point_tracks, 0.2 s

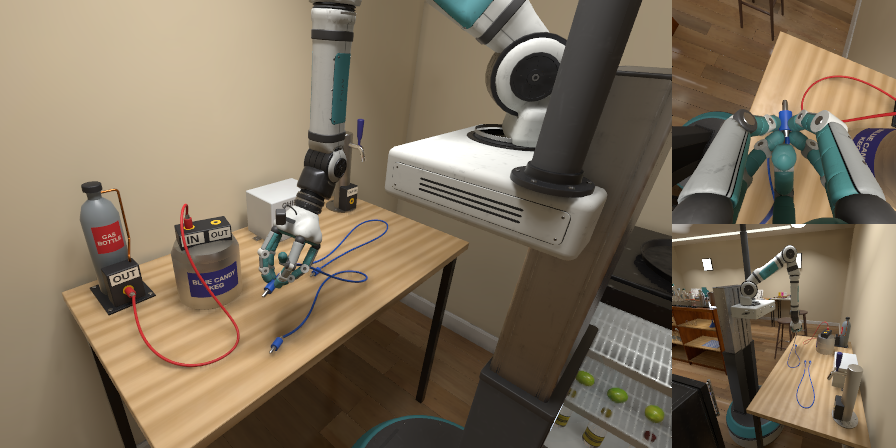R -116 109 736, -38 93 -3, -31 -9 95, 20, tips 0 -20 147, 20 -5 146, 9 9 145, 13 -17 93, -7 -2 144. Base. Camera 606, 5 -89 -45
0: (299.8, 222.2, 0.740)
1: (278.7, 279.8, 0.717)
2: (275.6, 275.1, 0.755)
3: (0.000, -0.020, 0.147)
4: (0.020, -0.005, 0.146)
5: (0.009, 0.009, 0.145)
6: (0.013, -0.017, 0.093)
7: (-0.007, -0.002, 0.144)
base: (0.000, 0.000, 0.000)

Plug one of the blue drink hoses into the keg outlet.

0: (283.5, 197.6, 0.709)
1: (261.5, 256.6, 0.696)
2: (259.8, 254.0, 0.720)
3: (0.000, -0.021, 0.147)
4: (0.016, -0.005, 0.145)
5: (0.001, 0.003, 0.139)
6: (0.012, -0.017, 0.094)
7: (0.007, 0.002, 0.134)
